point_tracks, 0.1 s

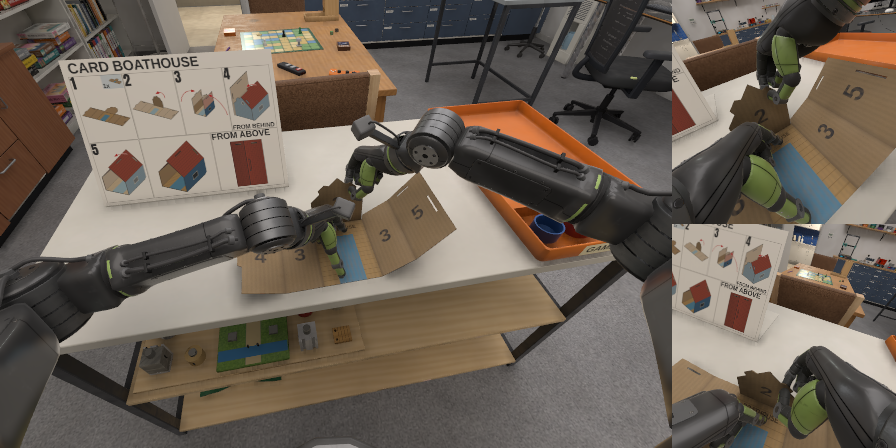R 26 -62 609, -41 69 60, -20 -71 68, 0, tips 18 38 103, 20 52 104, 6 44 72, -10 40 63, -21 39 57. L 11 46 601, 43 63 64, -6 73 -68, 68, tips 16 12 123, 16 -100 126, 6 -43 74, -10 -40 65, -21 -39 59. Base. Head -2 46. Camera 480, 0 -69 -73
0: (377.4, 141.4, 0.537)
1: (349.0, 195.4, 0.602)
2: (346.7, 189.0, 0.616)
3: (0.018, 0.038, 0.103)
4: (0.020, 0.052, 0.104)
5: (0.006, 0.044, 0.072)
6: (-0.010, 0.040, 0.063)
7: (-0.021, 0.039, 0.057)
10: (311.5, 205.4, 0.524)
11: (339.3, 264.4, 0.571)
12: (341.3, 229.5, 0.631)
13: (0.016, 0.012, 0.123)
14: (0.016, -0.100, 0.126)
15: (0.006, -0.043, 0.074)
16: (-0.010, -0.040, 0.065)
17: (-0.021, -0.039, 0.059)
base: (0.000, 0.000, 0.000)
head: (-0.039, 0.811)

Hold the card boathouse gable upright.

0: (378.2, 142.0, 0.537)
1: (349.5, 195.8, 0.601)
2: (347.2, 189.4, 0.615)
3: (0.019, 0.044, 0.101)
4: (0.020, 0.046, 0.102)
5: (0.006, 0.044, 0.069)
6: (-0.010, 0.040, 0.061)
7: (-0.020, 0.039, 0.055)
10: (312.0, 207.5, 0.526)
11: (339.5, 265.4, 0.575)
12: (341.3, 231.5, 0.633)
13: (0.015, 0.009, 0.124)
14: (0.015, -0.102, 0.125)
15: (0.006, -0.043, 0.073)
head: (-0.041, 0.810)
